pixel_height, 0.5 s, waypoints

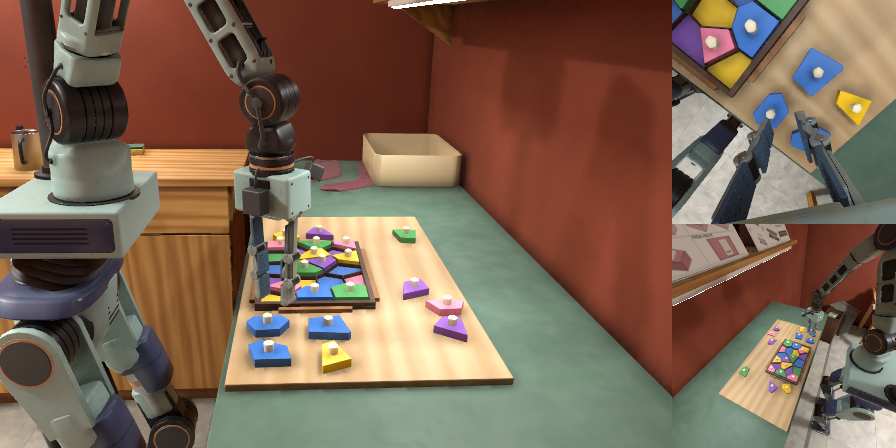R -86 382 814, 1 100 1, 87 0 -49, 34. Base. Camera 477, 1 32 95, 100 -2 0

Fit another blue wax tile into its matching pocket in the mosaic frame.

R267317079499497500500 B500500500
